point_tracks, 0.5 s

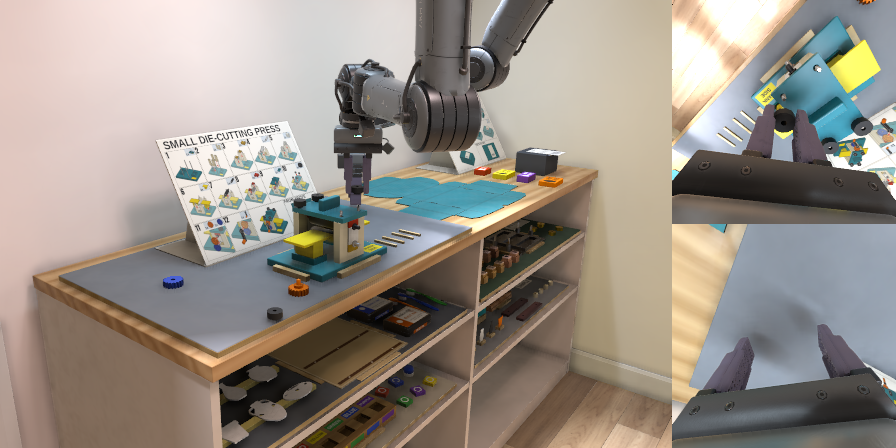R 50 -73 1628, 0 97 25, 3 25 -97, 79. L 44 -76 1248, 0 96 29, -100 -1 3, 25. Base. Camera 1307, 0 -96 -30
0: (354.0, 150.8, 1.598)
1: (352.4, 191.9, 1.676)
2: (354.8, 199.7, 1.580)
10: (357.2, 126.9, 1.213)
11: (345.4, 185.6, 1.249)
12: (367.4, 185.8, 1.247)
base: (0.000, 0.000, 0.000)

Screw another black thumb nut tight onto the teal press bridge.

10: (357.4, 128.3, 1.210)
11: (353.6, 188.1, 1.238)
12: (359.3, 186.3, 1.253)
